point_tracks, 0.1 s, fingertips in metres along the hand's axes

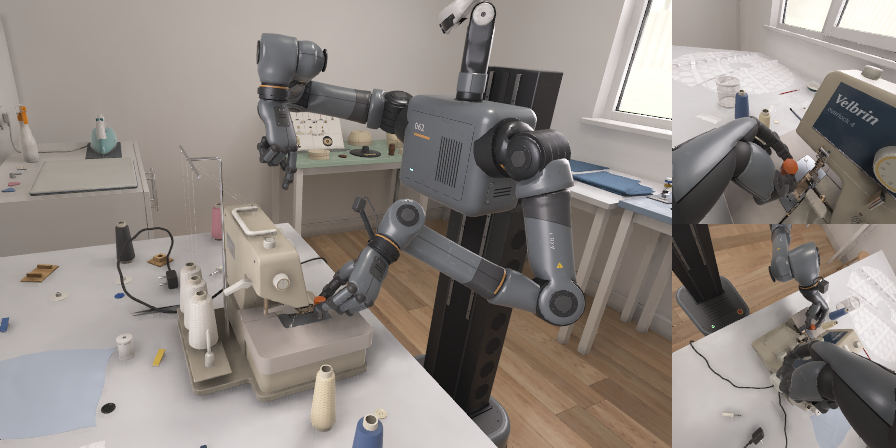R -147 -130 928, -49 61 62, 50 78 -36, 0, tips 35 77 95, 30 110 121, 6 40 65, -13 38 60. L -23 147 800, -76 57 31, -4 -52 85, 6, tips 16 -31 123, 25 -62 125, 6 -45 64, -14 -43 56. Base. Camera 1312, 6 -92 -38
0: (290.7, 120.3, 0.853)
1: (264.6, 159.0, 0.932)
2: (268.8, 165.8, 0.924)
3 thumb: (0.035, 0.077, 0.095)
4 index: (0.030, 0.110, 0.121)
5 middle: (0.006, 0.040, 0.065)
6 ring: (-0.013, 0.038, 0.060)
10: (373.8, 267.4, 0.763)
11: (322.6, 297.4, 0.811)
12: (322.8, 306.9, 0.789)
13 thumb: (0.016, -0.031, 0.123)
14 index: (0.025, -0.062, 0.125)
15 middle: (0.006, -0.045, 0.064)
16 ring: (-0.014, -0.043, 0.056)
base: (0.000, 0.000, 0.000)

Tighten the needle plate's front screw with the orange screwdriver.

0: (290.8, 120.3, 0.854)
1: (264.7, 159.0, 0.932)
2: (268.8, 165.9, 0.925)
3 thumb: (0.035, 0.077, 0.094)
4 index: (0.029, 0.110, 0.121)
10: (373.5, 263.5, 0.776)
11: (322.1, 298.0, 0.810)
12: (323.8, 305.2, 0.794)
13 thumb: (0.019, -0.043, 0.120)
14 index: (0.024, -0.052, 0.121)
